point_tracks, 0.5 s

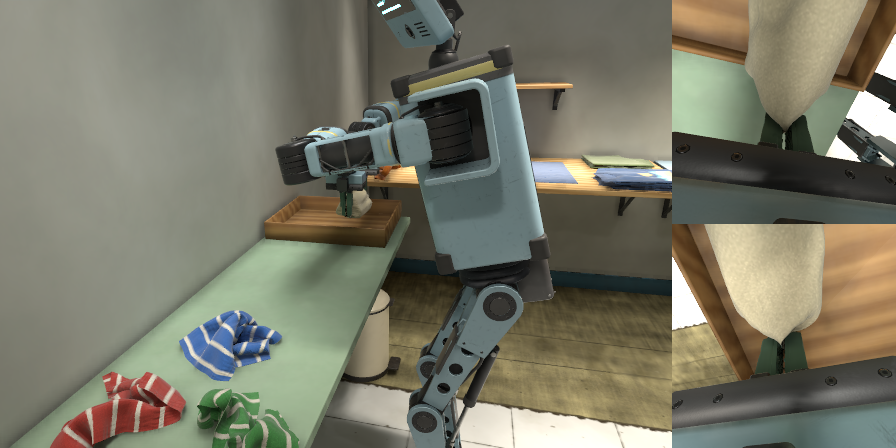R 86 -96 1608, 1 96 27, -96 -7 27, 4. L 33 -38 1442, 5 93 36, 96 6 -28, 5. Base. Camera 548, -3 -95 -32
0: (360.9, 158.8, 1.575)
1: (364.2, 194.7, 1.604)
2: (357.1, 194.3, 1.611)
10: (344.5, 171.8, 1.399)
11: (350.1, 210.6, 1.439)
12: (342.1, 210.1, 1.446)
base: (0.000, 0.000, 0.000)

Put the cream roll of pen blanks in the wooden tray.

0: (360.9, 158.7, 1.576)
1: (363.5, 194.6, 1.605)
2: (357.7, 194.3, 1.611)
10: (344.5, 171.6, 1.398)
11: (349.3, 210.3, 1.439)
12: (342.9, 210.0, 1.445)
base: (0.000, -0.010, 0.000)
